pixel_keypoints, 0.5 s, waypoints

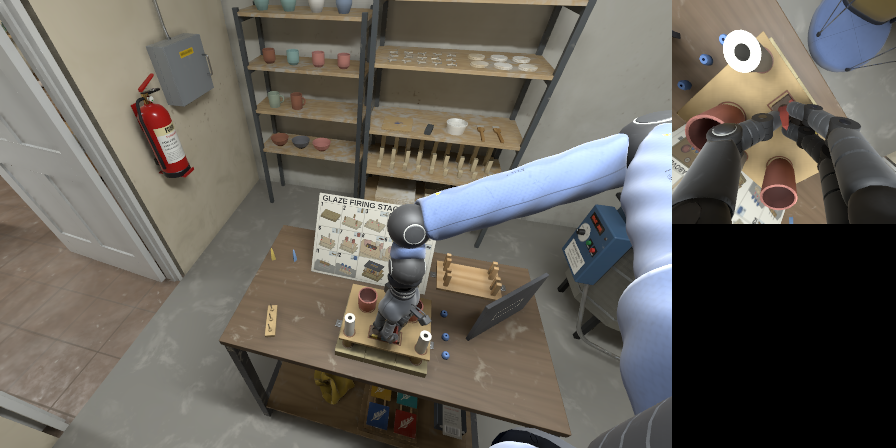R 160 285 816, 3 74 67, -82 41 -41, 0, tips 0 -12 177, 15 13 179, -15 8 177. Base. Camera 909, 0 -73 -68

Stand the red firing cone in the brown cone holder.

R562617500561649503553659497t500494500i500506500m500507500 B500500500
